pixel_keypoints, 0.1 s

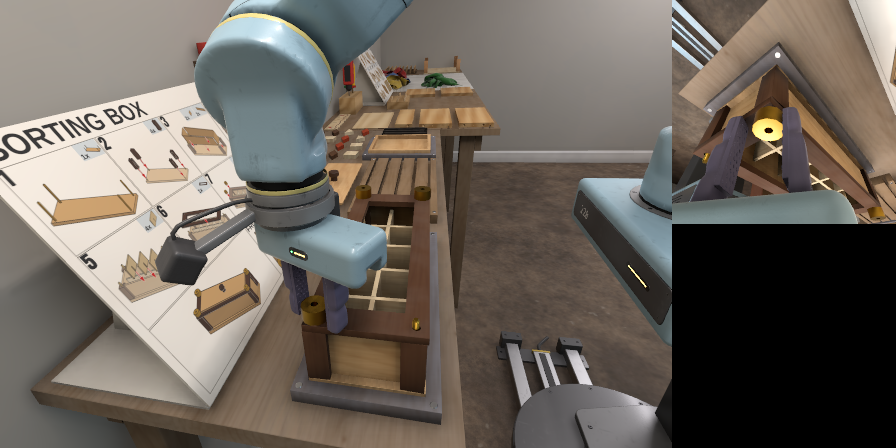R -29 70 336, 7 89 45, -78 -23 58, 32. Base. Camera 297, -7 -89 -46

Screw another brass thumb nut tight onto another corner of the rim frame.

R444432475494623511434618452 B500500500
